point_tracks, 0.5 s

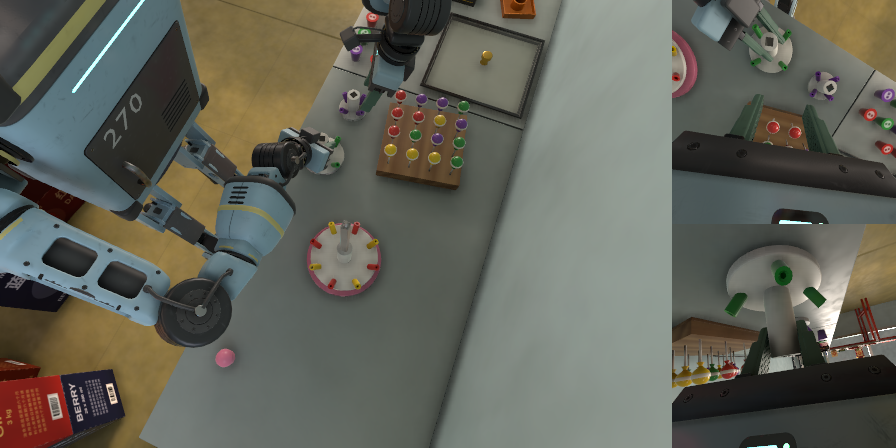R -29 -195 852, 40 -36 84, -84 -51 18, 31. L 66 -263 720, -27 27 92, 15 -94 31, 50. Base. Camera 1609, -1 -32 -95
0: (298.1, 150.9, 0.752)
1: (331.7, 146.1, 0.848)
2: (313.7, 136.1, 0.857)
10: (392.8, 50.1, 0.609)
11: (369.7, 78.6, 0.731)
12: (365.6, 107.1, 0.709)
base: (0.000, 0.000, 0.000)

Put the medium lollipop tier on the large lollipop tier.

0: (295.4, 141.6, 0.698)
1: (330.2, 137.1, 0.795)
2: (314.8, 128.3, 0.803)
10: (392.7, 50.1, 0.609)
11: (369.6, 78.6, 0.731)
12: (365.5, 107.1, 0.709)
